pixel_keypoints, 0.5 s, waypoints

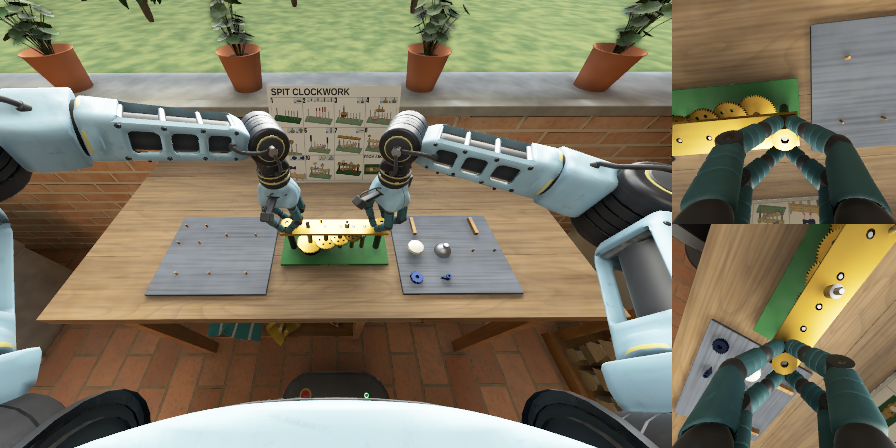R 112 -5 543, 0 61 79, -54 -66 52, 0, tips 19 -7 132, 19 9 131, -19 8 131, -19 -7 131. L -118 -5 542, 0 61 79, -100 -8 6, 1, tips 19 9 131, 19 -8 131, -19 -6 132, -19 9 131. Base. Head 0 52. Camera 551, 0 -61 -79

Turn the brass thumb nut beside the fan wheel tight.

R554440501542499501546491500t500521489i500472484m500471483r500529482 L441440501451493506451499494t500472483i500537472m500539469r500462472 B500500500
